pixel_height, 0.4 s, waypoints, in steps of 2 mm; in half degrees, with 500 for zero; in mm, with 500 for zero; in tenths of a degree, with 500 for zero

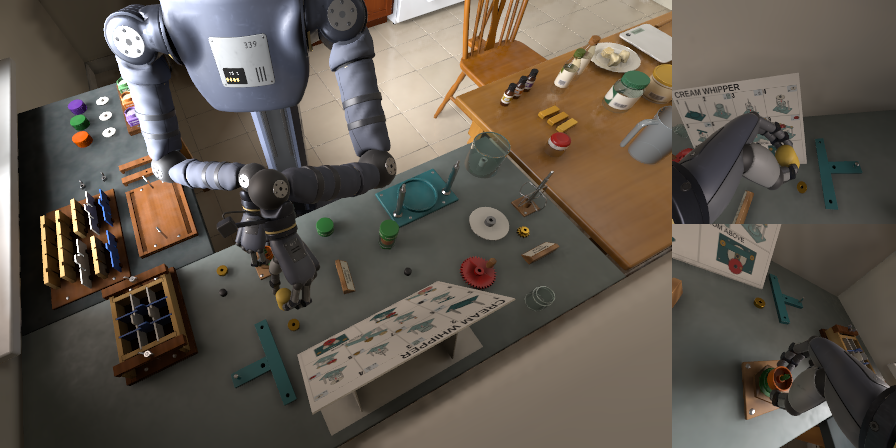R -225 847 408, 0 100 0, -17 0 -99, 34, tips 15 22 124, 24 71 125, 6 70 125, -10 42 56, -22 41 51. L -128 663 220, -29 91 -31, -72 0 69, 24, tips 16 -25 124, 24 -63 125, 6 -65 125, -10 -43 56, -22 -42 51. Base. Camera 1655, -3 86 50, 100 4 0

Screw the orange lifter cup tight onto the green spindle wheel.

R265252404500434500506t500497500i500503500m500504500r500500500l500500500 L283296496500500500485t502485497i499508497m500506498r500500500l500500500 B500500500
